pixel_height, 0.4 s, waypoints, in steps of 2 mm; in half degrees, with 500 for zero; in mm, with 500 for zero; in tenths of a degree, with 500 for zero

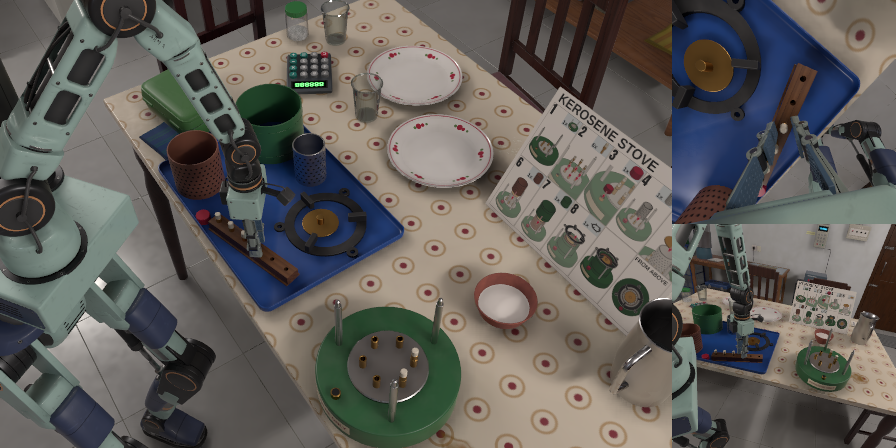R -186 1145 932, 1 100 0, -7 0 -100, 27. Base. Camera 1958, -1 76 65, 100 2 0

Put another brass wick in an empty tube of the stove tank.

R256241407500500500480 B500500500
